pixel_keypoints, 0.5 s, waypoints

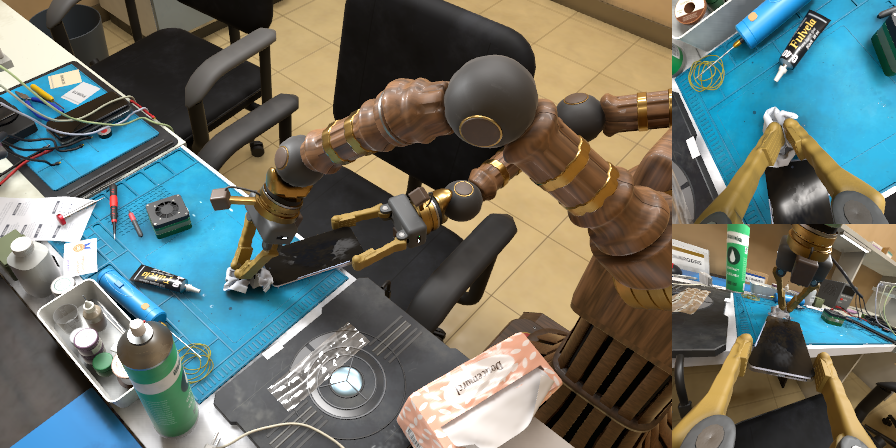R 24 29 998, -92 33 -19, -38 -70 61, 75. L -144 67 933, -46 74 49, -44 -67 59, 2. Camera 783, 2 -66 -75

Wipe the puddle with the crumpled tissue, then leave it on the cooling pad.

R577489500524554501502497498 L452452413417537424424557420
